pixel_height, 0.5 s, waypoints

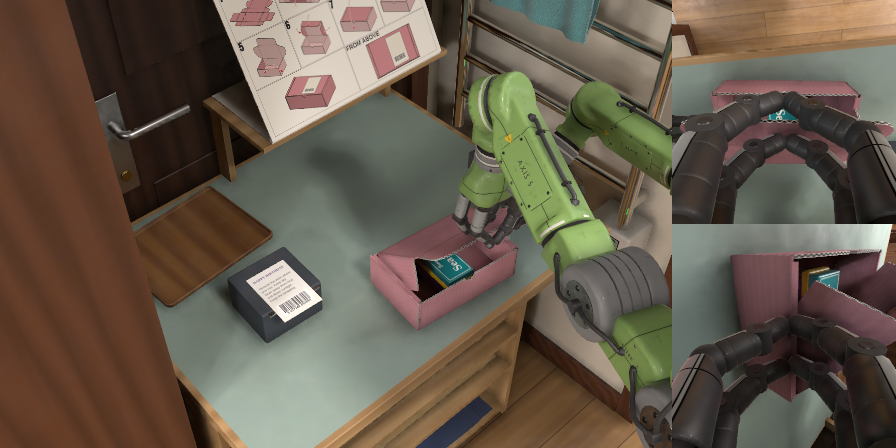R 253 1065 1062, -63 66 -41, -54 -76 -37, 0, tips 18 -3 145, 18 10 147, -18 10 148, -18 -3 144. L 200 950 925, 0 100 0, -84 0 -55, 0, tips 18 6 146, 18 -7 146, -18 -5 146, -18 8 145. Base. Camera 1140, -3 71 71, 100 4 0

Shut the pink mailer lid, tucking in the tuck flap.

R498226064500500497500t500504499i500490496m500485494r500504499 L503255146502499502500t500498499i500504498m500503499r500496499 B500500500
